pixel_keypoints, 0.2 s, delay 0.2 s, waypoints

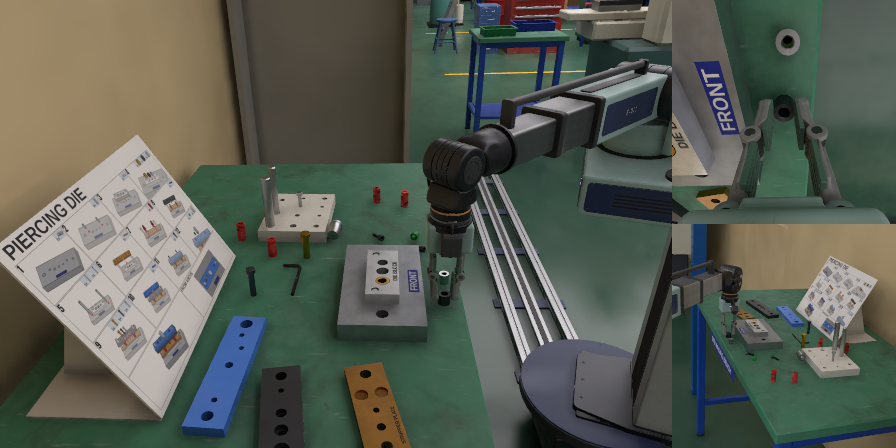R 186 111 908, 4 88 47, 100 1 -9, 20. Base. Camera 556, -4 -89 -46

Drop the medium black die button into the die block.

R612489491598583491617583492 B500500500
